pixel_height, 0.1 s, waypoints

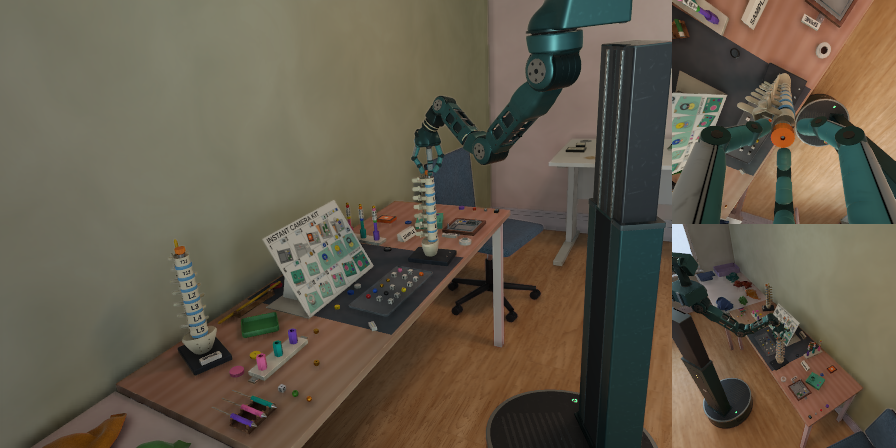R 291 482 1839, 0 100 0, 83 0 -56, 36, tips 0 -26 152, 23 13 152, -23 13 152. Base. Camera 841, -4 33 94, 99 12 0

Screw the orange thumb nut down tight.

R428169359500496500491t500505498i494497498m506497498 B500500500
